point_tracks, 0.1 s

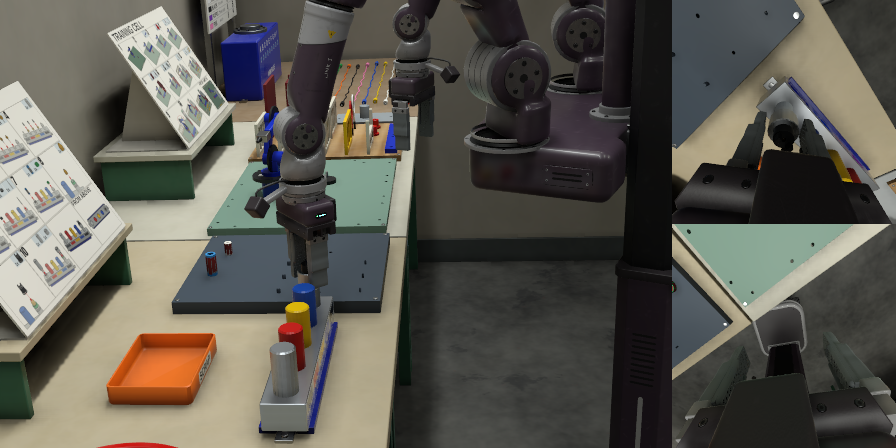R 154 -170 1844, 6 94 35, 50 -33 80, 94. L -41 75 1430, 6 93 35, 52 27 -81, 43. Base. Camera 648, -6 -94 -35
0: (412.0, 75.2, 1.802)
1: (400.8, 143.6, 1.799)
2: (426.3, 128.6, 1.890)
10: (302.9, 197.6, 1.388)
11: (318.9, 279.0, 1.405)
12: (297.9, 265.9, 1.456)
base: (0.000, 0.000, 0.000)

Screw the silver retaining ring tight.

10: (302.4, 197.7, 1.389)
11: (320.0, 279.4, 1.403)
12: (296.1, 265.4, 1.458)
